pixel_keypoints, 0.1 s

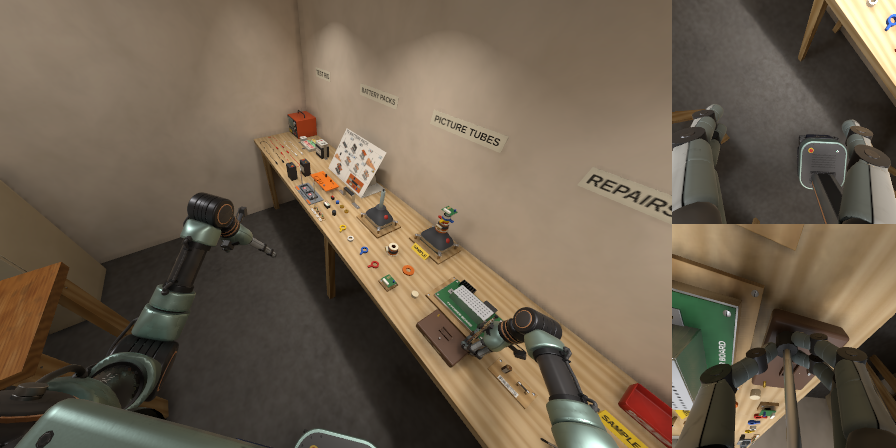R 439 389 748, -25 57 78, -61 53 -59, 13, tips 0 -15 143, 12 16 145, -12 16 145. L -270 82 714, 3 48 88, 98 15 -12, 126, tips 0 75 145, 12 -74 147, -12 -74 147. Base. Head 11 43. Camera 853, 0 -73 -69

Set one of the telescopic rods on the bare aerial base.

R661666498633671495630677507t500528484i500473487m500473487 L397512501 B500500500
